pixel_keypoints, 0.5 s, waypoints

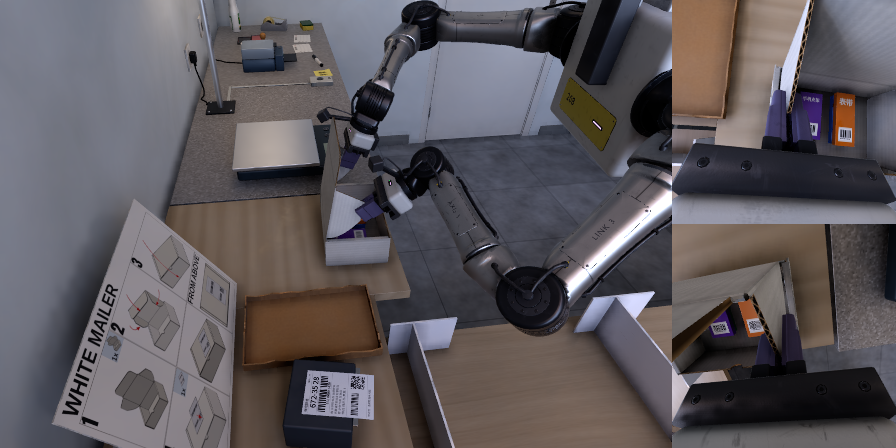R 29 -160 1091, -36 73 58, -9 -65 76, 2. L 61 -28 935, -80 50 35, -7 -64 76, 2. Camera 741, 0 -76 -65

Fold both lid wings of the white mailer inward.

R548368527518420517518416511 L585468549534490520534498526
